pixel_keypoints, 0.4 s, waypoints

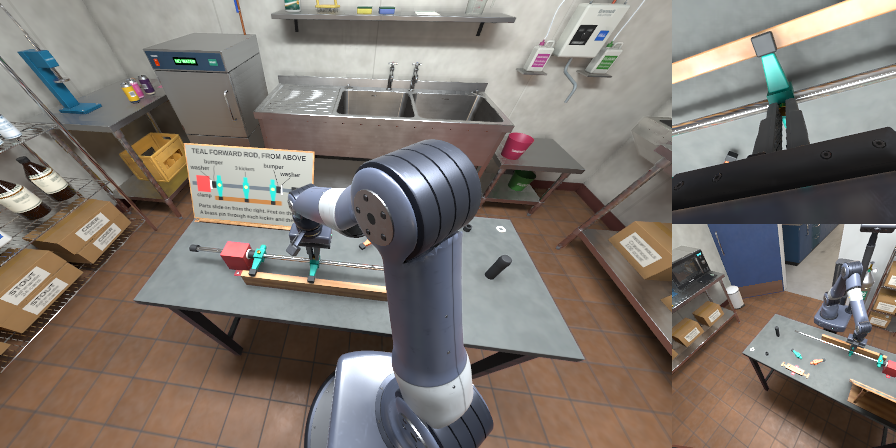R -67 97 691, 2 67 74, -99 -8 10, 8. Base. Head 8 48. Camera 1526, 0 -67 -74

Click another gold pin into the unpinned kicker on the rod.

R474512513481549512475549510 B500500500
